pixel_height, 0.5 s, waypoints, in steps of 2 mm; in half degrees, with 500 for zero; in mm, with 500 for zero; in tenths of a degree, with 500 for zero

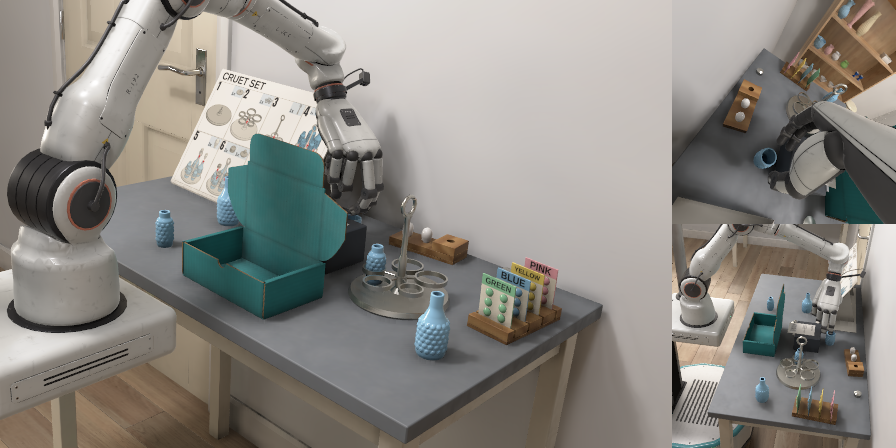R 61 487 1481, -8 99 10, 60 13 -79, 52, tips 21 30 177, 34 103 178, 9 103 178, -14 58 93, -31 55 84. Base. Camera 1388, 3 35 94, 100 -8 0

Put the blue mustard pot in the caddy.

R352217428501500500500t500500500i500500500m500500500r500500500l501500499 B500500500
